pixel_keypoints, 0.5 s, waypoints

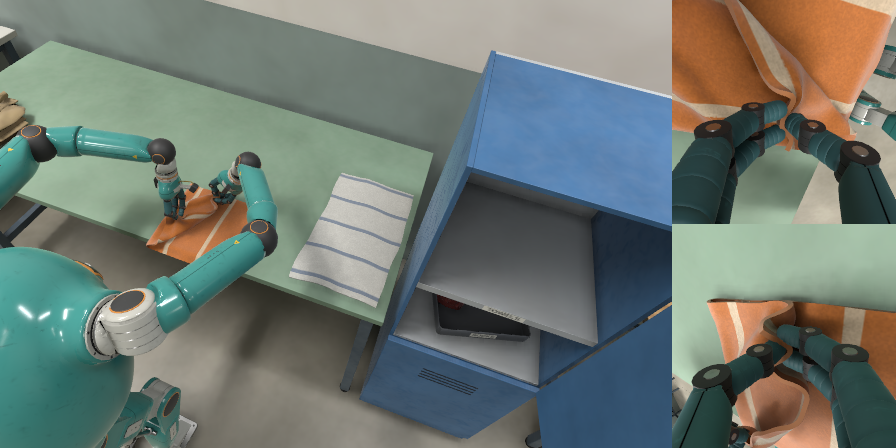R -391 -93 1399, -58 35 74, 75 59 31, 0, tips 0 -6 145, 12 2 147, -12 5 146. L -495 -33 1306, -10 69 71, -12 70 -70, 0, tips 0 10 146, 12 -6 147, -12 -6 147. Base. Camera 1911, 9 -61 -79

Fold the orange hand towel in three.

R395431497379452497384457497t500529481i500477486m500477487 L331438491337485492339478492t500469480i500524487m500524486
